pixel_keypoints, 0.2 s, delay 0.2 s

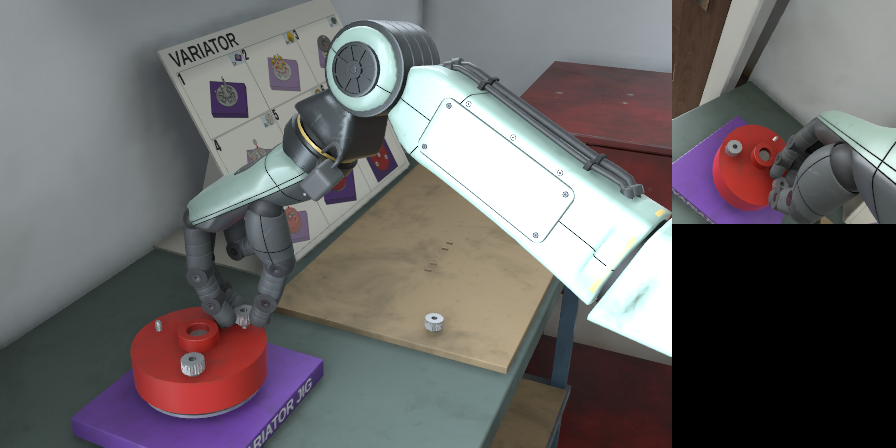R -85 76 727, 0 90 43, -93 -16 33, 10, tips 19 40 148, 31 68 149, 8 71 149, -13 51 67. Camera 1278, 0 -90 -43

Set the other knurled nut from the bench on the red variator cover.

R400446500416629501398621499t502519494i498492497m500491496r500499500
